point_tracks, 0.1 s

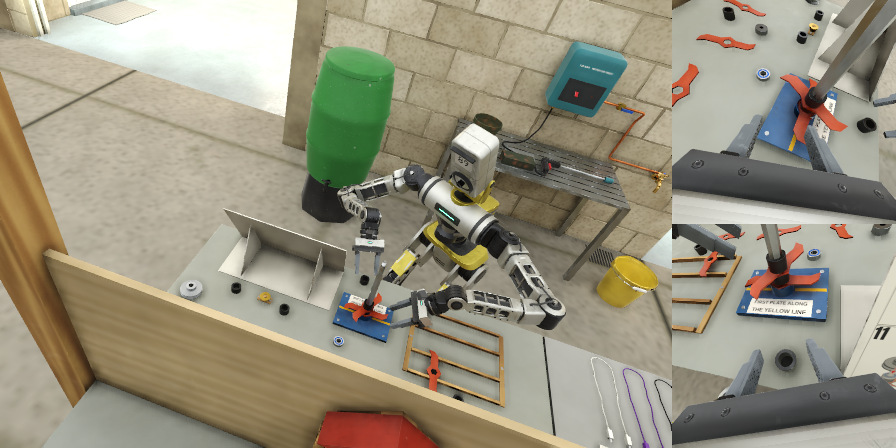R 112 175 1517, -8 99 -9, -98 -9 -17, 60. L 189 300 1337, -84 36 40, 6 -67 74, 60. Base. Camera 1169, 18 -73 -66
0: (367.7, 238.1, 1.527)
1: (375.9, 271.3, 1.523)
2: (354.9, 269.8, 1.510)
10: (427.7, 305.0, 1.289)
11: (392.8, 305.5, 1.366)
12: (393.8, 325.9, 1.307)
base: (0.000, 0.000, 0.000)

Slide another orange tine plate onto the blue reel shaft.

10: (436.0, 318.0, 1.262)
11: (399.4, 318.9, 1.336)
12: (402.0, 340.6, 1.277)
